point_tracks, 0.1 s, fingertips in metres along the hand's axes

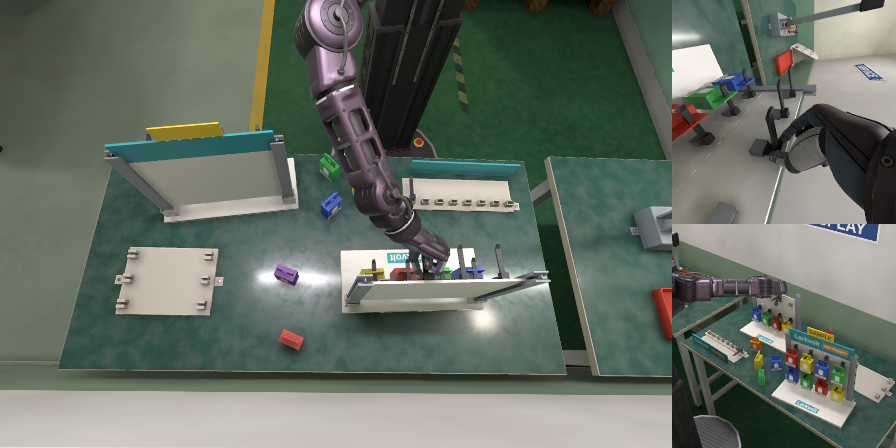R 173 99 657, 4 88 48, 100 -4 -2, 3, tips 15 29 104, 15 52 105, 6 38 53, -9 36 47, -18 35 43. Base. Camera 920, 4 -34 -94
0: (431.3, 219.2, 0.599)
1: (419.4, 274.6, 0.657)
2: (431.4, 274.2, 0.656)
3 thumb: (0.015, 0.029, 0.104)
4 index: (0.015, 0.052, 0.105)
5 middle: (0.006, 0.038, 0.053)
6 ring: (-0.009, 0.036, 0.047)
7 little: (-0.018, 0.035, 0.043)
base: (0.000, 0.000, 0.000)

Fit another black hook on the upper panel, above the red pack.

0: (430.5, 220.8, 0.604)
1: (419.6, 275.6, 0.662)
2: (430.0, 275.2, 0.662)
3 thumb: (0.018, 0.052, 0.095)
4 index: (0.017, 0.029, 0.095)
6 ring: (-0.009, 0.035, 0.047)
